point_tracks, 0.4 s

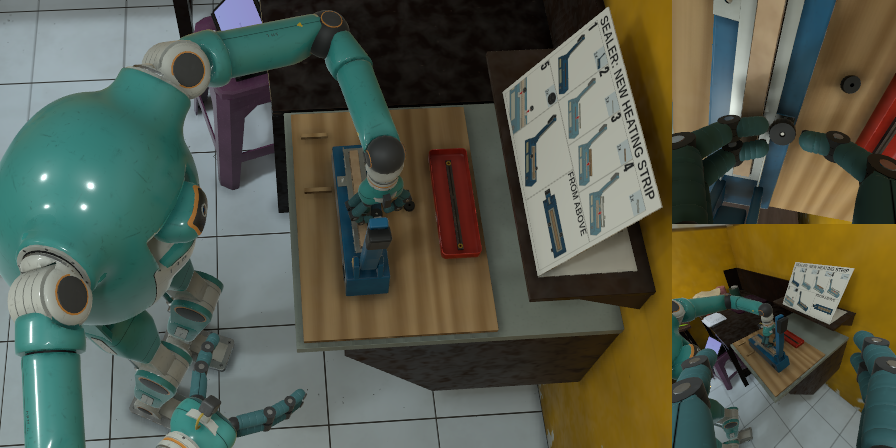R -117 208 1315, 53 -56 63, 82 54 -21, 126, tips 0 -75 146, 12 74 147, -12 74 147. L 86 -21 1940, -3 45 89, 96 -25 15, 25, tips 0 21 129, 12 -21 131, -12 -21 131. Base. Camera 1816, 2 -45 -89
0: (198.4, 431.4, 1.239)
1: (210.7, 341.8, 1.331)
2: (294.0, 401.1, 1.300)
3: (0.000, -0.075, 0.146)
4: (0.012, 0.074, 0.147)
5: (-0.012, 0.074, 0.147)
10: (380.4, 184.3, 1.833)
11: (386.8, 210.1, 1.943)
12: (366.1, 215.5, 1.936)
13: (0.000, 0.021, 0.129)
14: (0.012, -0.021, 0.131)
15: (-0.012, -0.021, 0.131)
base: (0.000, 0.000, 0.000)

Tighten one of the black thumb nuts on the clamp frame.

0: (198.3, 431.2, 1.239)
1: (210.6, 341.7, 1.330)
2: (293.8, 401.0, 1.300)
10: (379.8, 184.3, 1.834)
11: (379.8, 204.0, 1.950)
12: (372.1, 221.8, 1.931)
13: (0.000, 0.022, 0.129)
15: (-0.012, -0.020, 0.131)
